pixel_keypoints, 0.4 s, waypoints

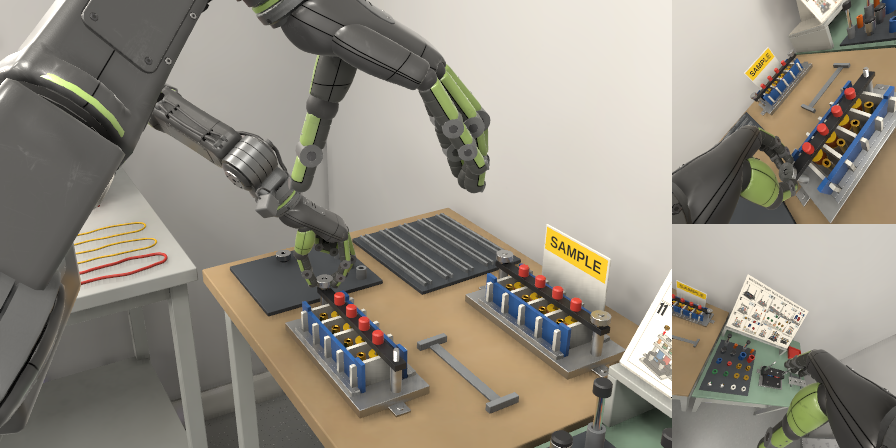R 34 -38 561, 3 90 43, 100 -7 7, 96, tips 15 -12 123, 21 106 124, 4 106 125, -13 107 122, -28 104 102. L -18 86 1235, 2 90 43, -99 7 -11, 19, tips 16 -29 124, 24 -62 125, 6 -64 125, -10 -43 56, -22 -42 51. Base. Camera 1542, -3 -90 -43

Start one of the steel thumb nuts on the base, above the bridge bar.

R546164500467427500626412500t500500500 L486475500481577506495581495t499484495i499507498m500507498r500500500l500500500 B500500500
